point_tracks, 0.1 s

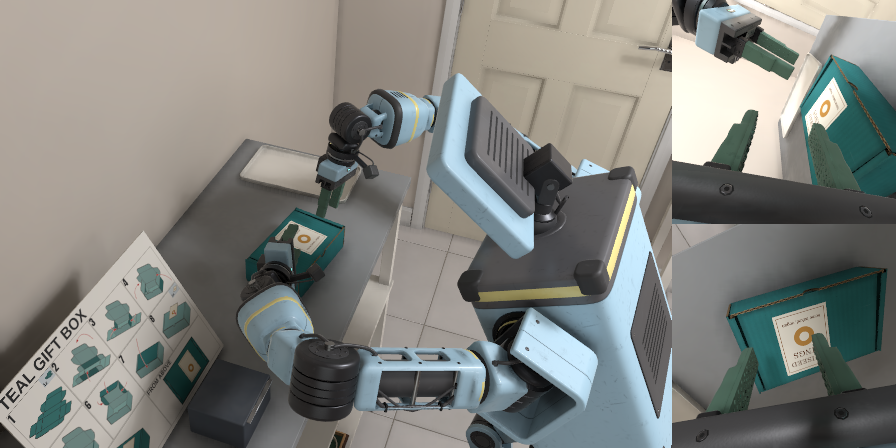R -18 -39 1575, -23 84 49, -44 36 -82, 54. L -89 37 1459, 21 -51 84, 5 86 51, 50. Base. Camera 1975, 5 -77 -63
0: (339.5, 158.9, 1.516)
1: (334.2, 200.4, 1.605)
2: (319.5, 211.5, 1.545)
10: (276.9, 272.9, 1.359)
11: (294.0, 254.5, 1.477)
12: (291.5, 226.1, 1.442)
base: (0.000, 0.000, 0.000)

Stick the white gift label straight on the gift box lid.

0: (352.7, 144.0, 1.517)
1: (344.0, 184.6, 1.611)
2: (328.4, 195.6, 1.545)
10: (276.9, 272.9, 1.359)
11: (294.0, 254.5, 1.477)
12: (291.5, 226.1, 1.441)
